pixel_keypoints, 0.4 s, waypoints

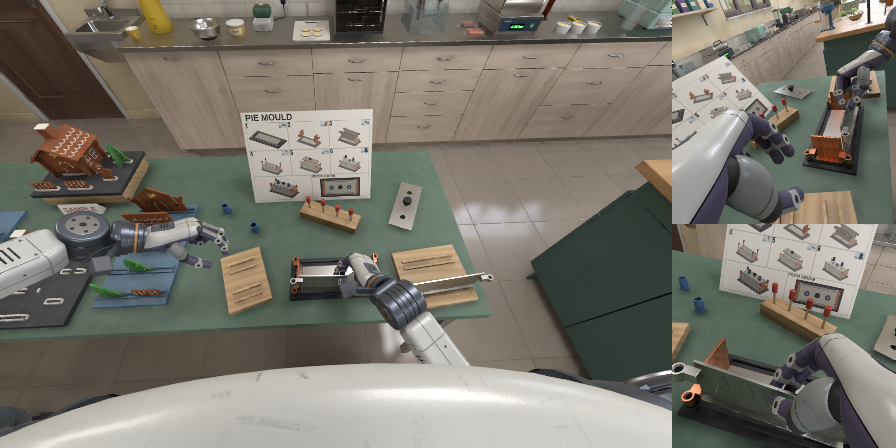R 10 140 669, -50 43 75, 1 -86 51, 0, tips 17 41 123, 24 54 125, 6 55 124, -10 43 56, -22 42 51. L -280 74 589, 45 60 66, -72 69 -13, 33, tips 15 -23 124, 24 -71 125, 6 -71 125, -10 -40 66, -21 -39 60. Base. Head -3 55. Camera 724, 0 -57 -82

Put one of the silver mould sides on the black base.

R525560522501590519501574525t502516493i498492497m500493497r500500500l500500500 L333500500369560499389533501t500500500i500500500m500499500r500500500l500500499 B500500500 E500500
